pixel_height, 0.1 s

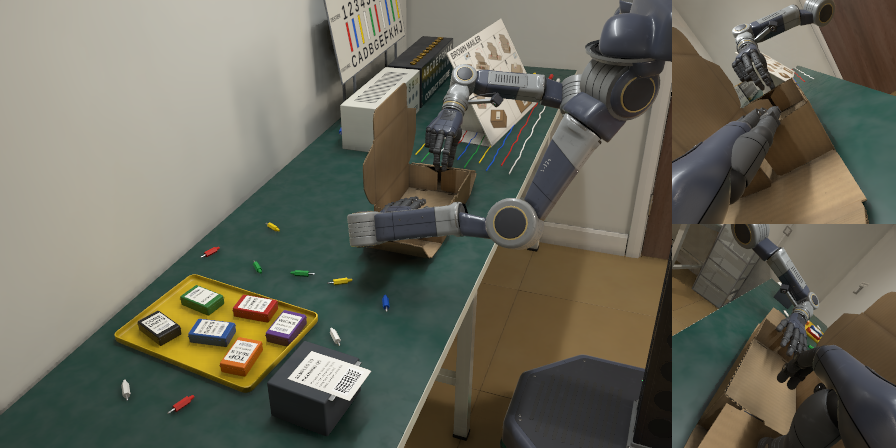R 235 766 1619, -15 94 -29, -41 -33 -85, 63, tips 15 4 124, 24 82 126, 6 82 125, -10 40 66, -21 39 59. L 129 850 1393, 29 89 36, -31 44 -84, 28, tips 49 -105 74, 27 -143 97, 5 -153 102, -17 -145 97, -41 -123 85. Base. Camera 858, -3 50 87, 100 5 0

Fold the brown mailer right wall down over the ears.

R444166084498500500484t500508500i500500500m500500500r500500500l500500501 L411242001498500498501t499500501i500501500m500500500r500500500l499502502 B500500500
